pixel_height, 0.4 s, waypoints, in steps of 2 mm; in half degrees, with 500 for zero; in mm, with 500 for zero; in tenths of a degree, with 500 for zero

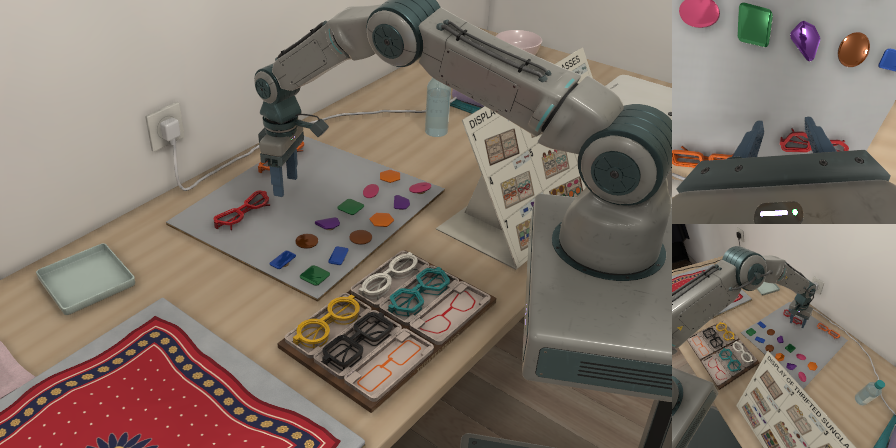R -123 872 1339, 1 100 -1, -36 -1 -93, 58. Base. Camera 1719, -1 59 81, 100 2 0

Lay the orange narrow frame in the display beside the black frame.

R279178423501499501500 B500500500
